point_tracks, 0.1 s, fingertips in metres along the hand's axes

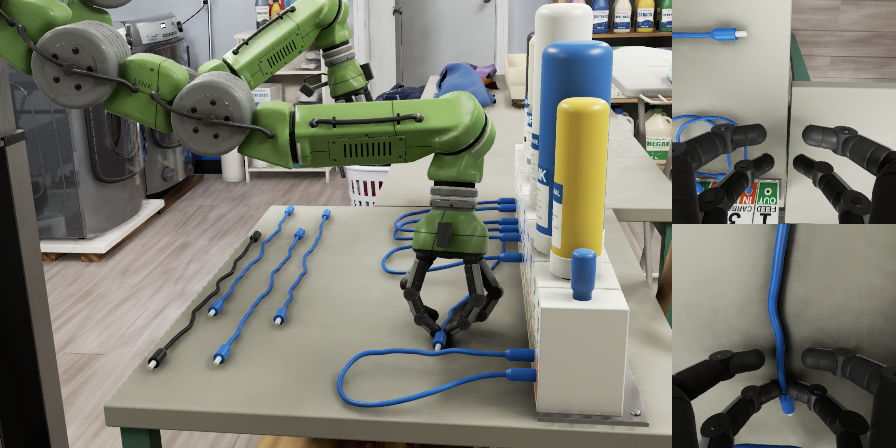R 139 131 1095, -6 100 3, 94 7 -33, 27, tips 18 -21 130, 18 21 130, -18 9 143, -18 -9 144. L 59 -161 1627, 33 92 23, 17 -30 94, 26, tips 18 21 131, 18 -21 130, -18 -16 146, -18 16 146. Base. Camera 463, -4 -95 -29
0: (450.5, 231.8, 1.091)
1: (426.7, 324.1, 1.103)
2: (462.7, 327.9, 1.087)
3 thumb: (0.018, -0.021, 0.130)
4 index: (0.018, 0.021, 0.130)
5 middle: (-0.018, 0.009, 0.143)
6 ring: (-0.018, -0.009, 0.144)
10: (345.4, 77.0, 1.599)
11: (367.6, 135.2, 1.649)
12: (364.3, 140.2, 1.605)
13 thumb: (0.018, 0.021, 0.131)
14 index: (0.018, -0.021, 0.130)
15 middle: (-0.018, -0.016, 0.146)
16 ring: (-0.018, 0.016, 0.146)
base: (0.000, 0.000, 0.000)

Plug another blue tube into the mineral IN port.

0: (448.1, 213.4, 1.081)
1: (425.2, 307.2, 1.091)
2: (461.7, 310.1, 1.078)
3 thumb: (0.018, -0.021, 0.131)
4 index: (0.018, 0.021, 0.131)
5 middle: (-0.018, -0.010, 0.132)
6 ring: (-0.018, 0.005, 0.137)
10: (345.4, 77.0, 1.599)
11: (367.7, 135.3, 1.649)
12: (364.4, 140.2, 1.605)
16 ring: (-0.018, 0.017, 0.146)
